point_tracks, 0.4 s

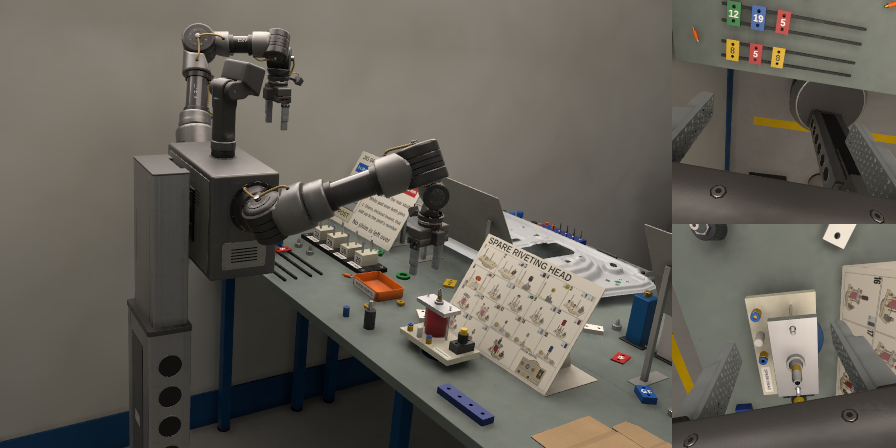R 238 117 2083, -8 94 32, 77 -15 62, 75. L -194 -329 2508, -7 95 32, 47 31 -82, 110. Base. Camera 961, 7 -95 -32
0: (428.7, 224.3, 2.045)
1: (411.0, 269.6, 2.054)
2: (435.6, 263.2, 2.113)
10: (277.0, 84.5, 2.470)
11: (283.6, 125.8, 2.454)
12: (267.2, 117.6, 2.562)
base: (0.000, 0.000, 0.000)

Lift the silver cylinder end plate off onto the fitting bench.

0: (444.9, 243.5, 2.008)
1: (425.6, 288.9, 2.021)
2: (453.3, 283.2, 2.071)
10: (277.1, 84.5, 2.470)
11: (283.7, 125.8, 2.454)
12: (267.2, 117.6, 2.561)
